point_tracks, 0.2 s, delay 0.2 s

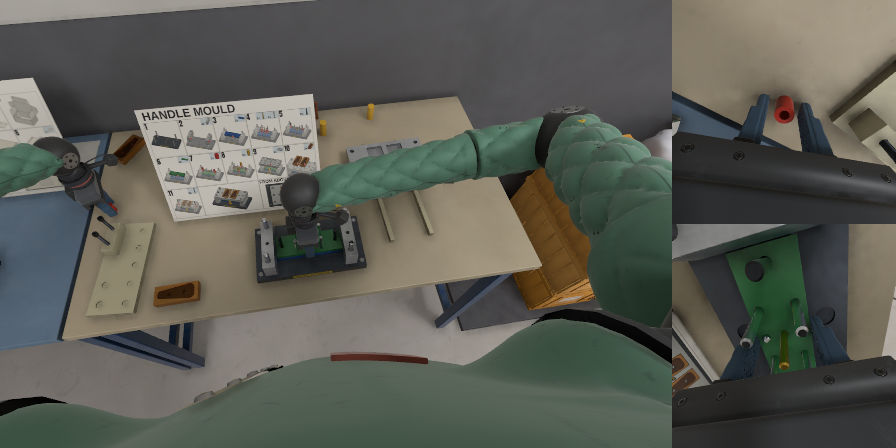R -70 46 849, 0 50 87, 16 86 -49, 58. L -637 -48 930, 0 50 86, 50 75 -44, 35. Base. Head -9 60. Camera 1654, 0 -50 -87
0: (304.1, 216.7, 0.745)
1: (306.0, 227.7, 0.868)
2: (309.5, 254.5, 0.830)
10: (80.6, 179.5, 0.827)
11: (110.9, 212.9, 0.918)
12: (106.9, 198.8, 0.942)
base: (0.000, 0.000, 0.000)
head: (-0.154, 1.041)

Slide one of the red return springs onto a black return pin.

0: (303.9, 215.5, 0.740)
1: (305.6, 224.8, 0.867)
2: (309.6, 255.8, 0.822)
10: (79.3, 178.3, 0.822)
11: (108.6, 207.5, 0.921)
12: (107.1, 202.2, 0.930)
head: (-0.153, 1.040)
